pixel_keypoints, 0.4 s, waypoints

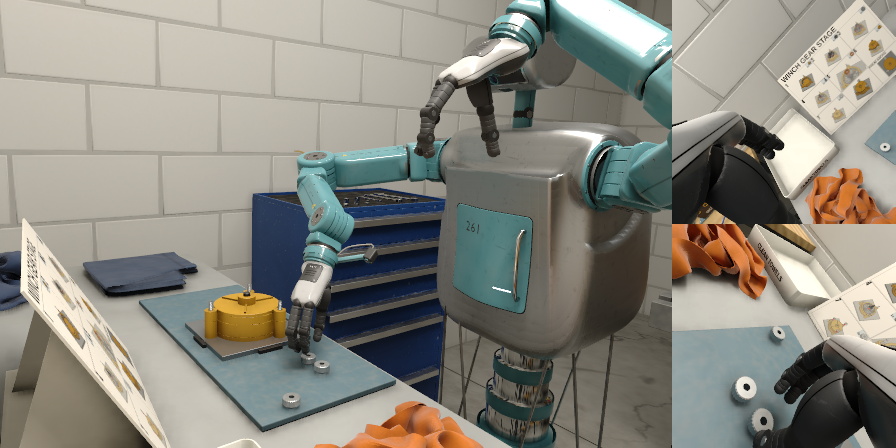R -46 208 900, -4 98 17, -41 14 -90, 40, tips 15 19 124, 21 74 125, 5 74 126. L 159 -98 643, -4 98 18, 87 -5 49, 96, tips 15 12 123, 21 -106 124, 4 -106 125. Base. Camera 1226, 4 -98 -18

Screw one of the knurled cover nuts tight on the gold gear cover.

R476580501480669498465685504t500502500i500498500m500498499 L630238500655386500587383500 B500500500
